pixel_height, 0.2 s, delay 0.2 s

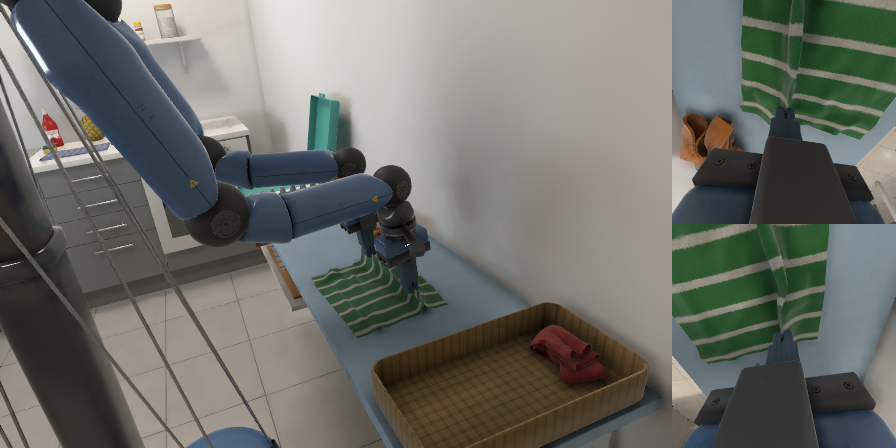R 98 490 776, 12 99 5, 91 -13 40, 2. L 25 491 949, 12 99 5, -91 13 -39, 2. Base. Camera 540, -4 40 92, 99 11 0

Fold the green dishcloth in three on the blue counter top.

R379280084515501466502 L342244082515500466498 B500500500
